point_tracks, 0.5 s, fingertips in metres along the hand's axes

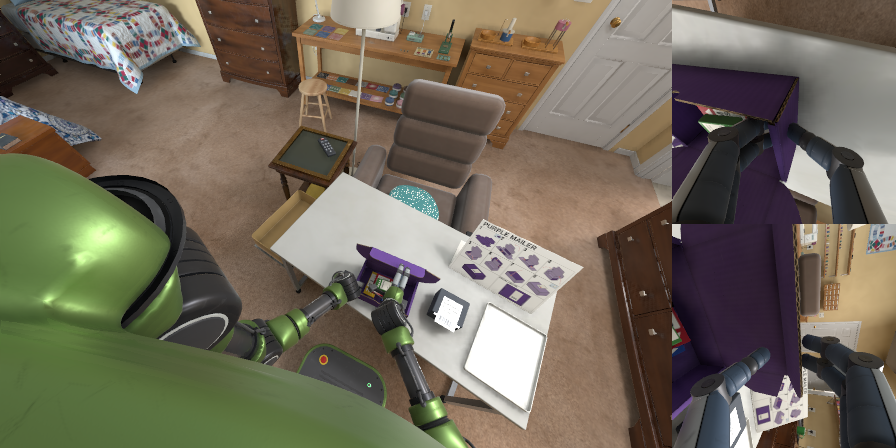R 234 175 871, 44 -60 67, 10 -70 -70, 33, tips 0 -24 146, 12 28 146, -12 24 146. L 83 253 1033, 45 29 84, -79 -30 53, 4, tips 0 11 144, 12 -10 146, -12 -10 146. Base. Camera 1784, 0 -54 -84
0: (391.1, 299.5, 0.790)
1: (398.5, 276.3, 0.889)
2: (402.9, 267.9, 0.852)
3 thumb: (0.000, -0.024, 0.146)
4 index: (0.012, 0.028, 0.146)
5 middle: (-0.012, 0.024, 0.146)
10: (342.4, 280.1, 0.932)
11: (352.2, 281.6, 1.040)
12: (356.9, 284.1, 1.027)
13 thumb: (0.000, 0.011, 0.144)
14 index: (0.012, -0.010, 0.146)
15 middle: (-0.012, -0.010, 0.146)
base: (0.000, 0.000, 0.000)

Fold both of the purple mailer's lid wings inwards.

0: (390.4, 303.0, 0.769)
1: (397.7, 279.5, 0.870)
2: (402.0, 271.1, 0.835)
4 index: (0.012, 0.023, 0.147)
5 middle: (-0.012, 0.023, 0.146)
10: (342.5, 280.4, 0.934)
11: (352.6, 282.2, 1.040)
12: (356.5, 284.2, 1.030)
13 thumb: (0.000, -0.008, 0.135)
14 index: (0.012, 0.008, 0.137)
15 middle: (-0.012, 0.007, 0.137)
